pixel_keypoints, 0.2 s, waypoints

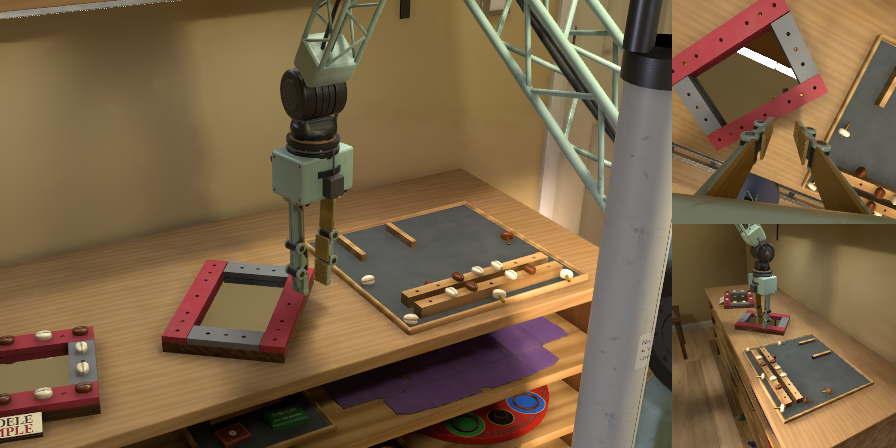R -43 91 1714, -2 91 42, 71 -28 64, 41. Camera 1681, 1 -90 -43

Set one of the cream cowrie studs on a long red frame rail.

R497473516483569520508556513
